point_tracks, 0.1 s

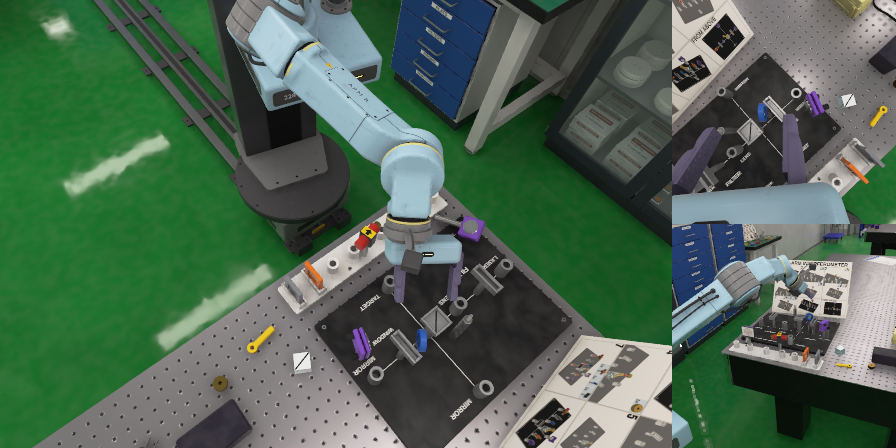R 101 104 690, -3 96 27, -99 1 -14, 72. Camera 860, 3 -50 -87
0: (407.6, 215.3, 0.657)
1: (431.4, 291.4, 0.697)
2: (372.0, 293.5, 0.684)

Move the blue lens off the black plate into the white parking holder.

0: (415.7, 215.9, 0.668)
1: (438.4, 289.6, 0.711)
2: (379.4, 289.9, 0.704)
